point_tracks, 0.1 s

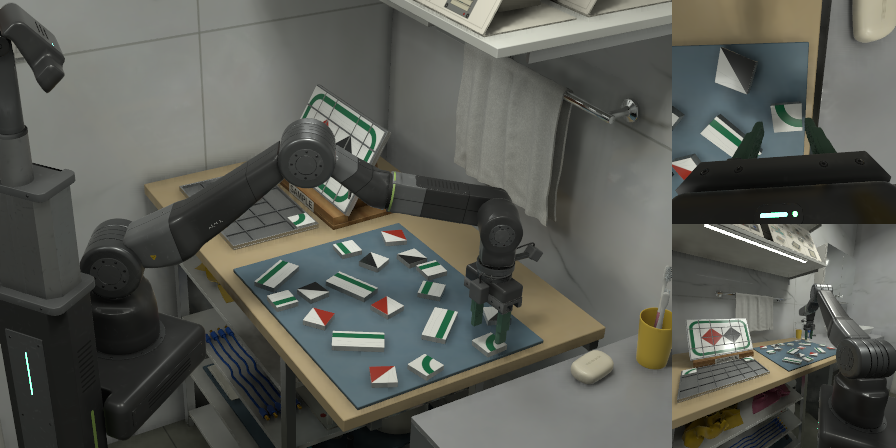R 289 197 2003, -2 86 50, 55 43 -72, 58. Base. Camera 1215, 2 -87 -50
0: (493.5, 273.8, 1.943)
1: (474.3, 316.8, 2.031)
2: (501.2, 337.4, 1.975)
base: (0.000, 0.000, 0.000)

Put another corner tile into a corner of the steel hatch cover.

0: (494.7, 279.4, 1.945)
1: (475.7, 322.3, 2.033)
2: (502.6, 342.9, 1.976)
